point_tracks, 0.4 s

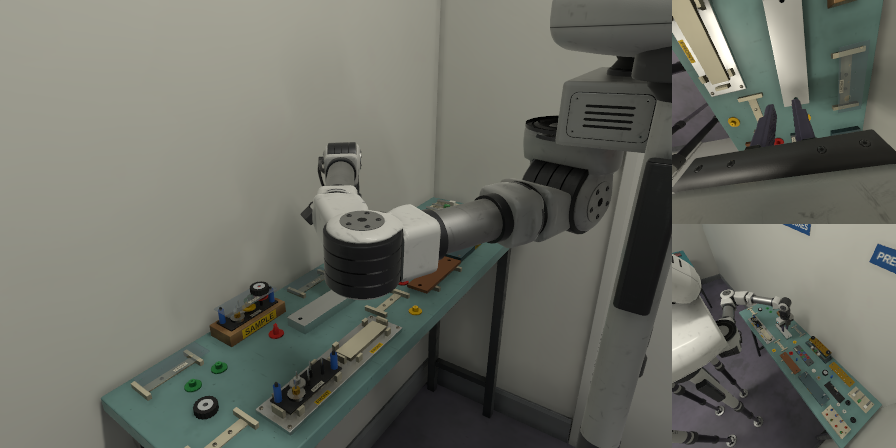R 22 84 964, 4 92 38, -78 -21 59, 23. Base. Camera 1347, -5 -92 -39
0: (343.4, 209.5, 0.918)
1: (353.7, 265.8, 0.951)
2: (337.5, 260.4, 0.977)
base: (0.000, 0.000, 0.000)

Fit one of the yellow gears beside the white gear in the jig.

0: (354.5, 210.1, 1.000)
1: (363.6, 261.9, 1.033)
2: (348.3, 257.0, 1.059)
